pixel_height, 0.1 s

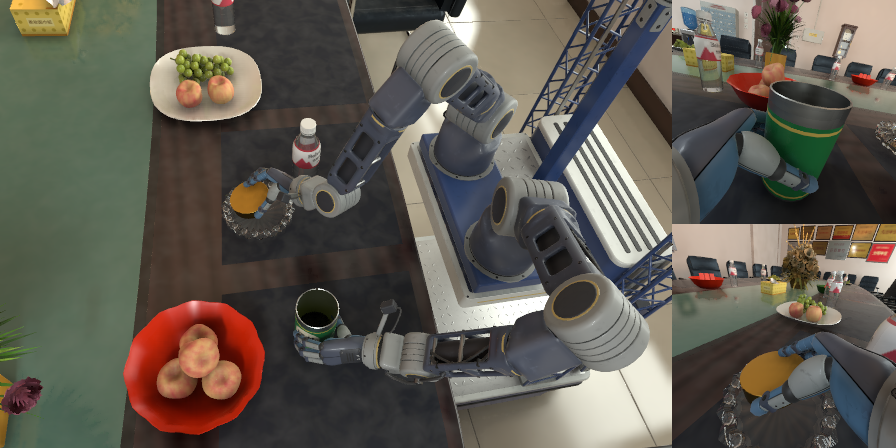R -93 936 691, -69 71 -15, -31 -10 95, 73, tips 12 -4 105, 18 75 108, 2 88 105, -11 84 102. L 51 964 404, -49 50 71, 84 5 54, 72, tips 12 5 105, 18 -79 105, 3 -80 105, -10 -76 102. Camera 1012, 8 83 56, 100 -9 0

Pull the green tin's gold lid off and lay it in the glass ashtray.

R253196075500500500485t498530501i495499500m505478500r502491501 L315326047500500500485t501466501i499522500m500514499r501505500
